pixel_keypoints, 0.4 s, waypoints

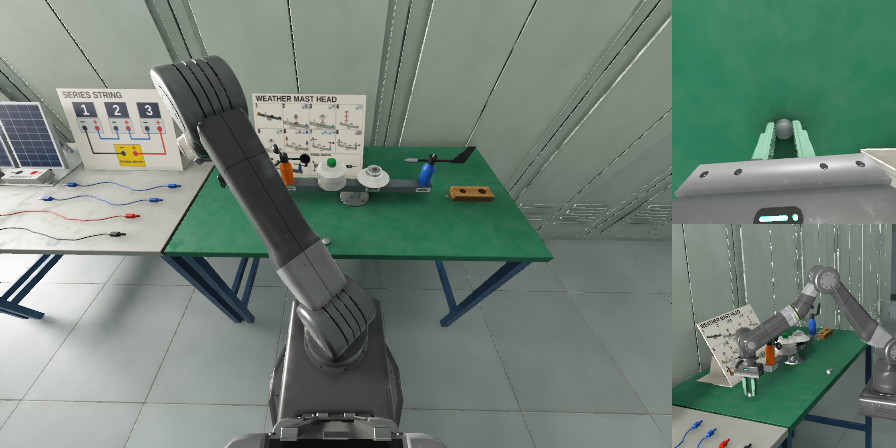R -361 -115 842, 0 65 76, -4 -76 65, 24. Base. Head 0 50. Camera 588, 0 -64 -77

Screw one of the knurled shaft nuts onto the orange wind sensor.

R393364395407416416405411397 B500500500
